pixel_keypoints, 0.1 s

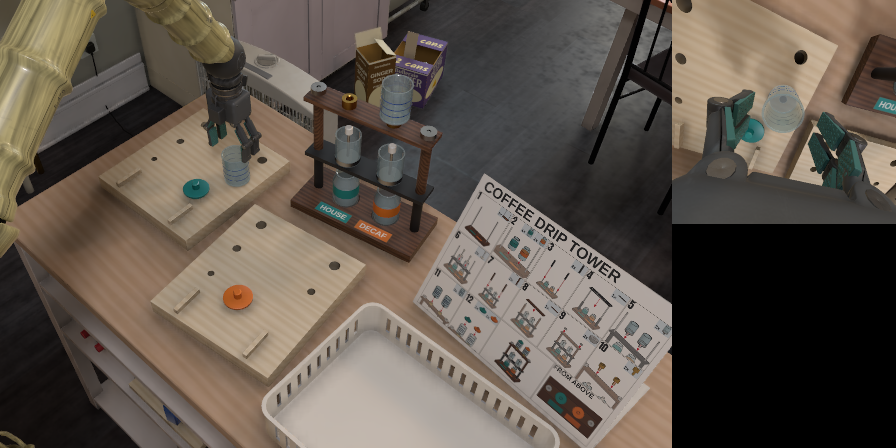R -226 -176 1612, -1 67 74, 82 43 -37, 81. Base. Camera 2089, 2 -67 -75

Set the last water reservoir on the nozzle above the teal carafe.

R393318502 B500500500
